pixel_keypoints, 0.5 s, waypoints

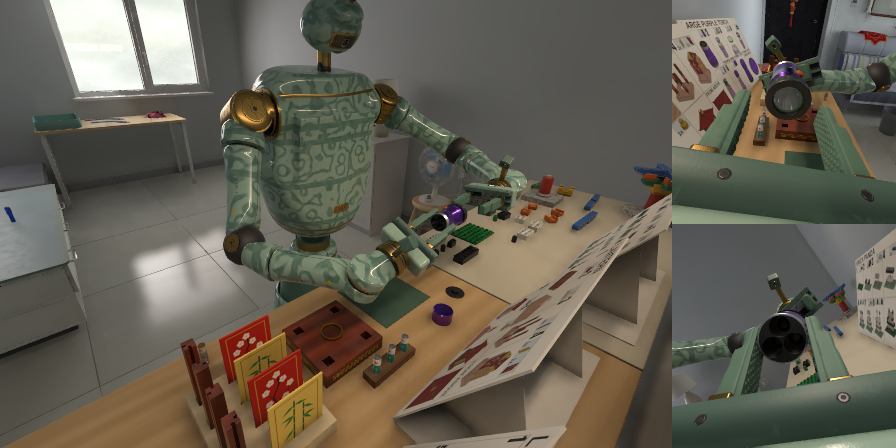R 220 -5 668, 80 -52 31, 60 68 -42, 38. L 305 -41 728, -75 29 -60, -66 -22 71, 58. Base. Camera 533, 1 -89 -45

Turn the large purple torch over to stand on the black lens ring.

R558527460578499535593522549 L653452545629456504646474555
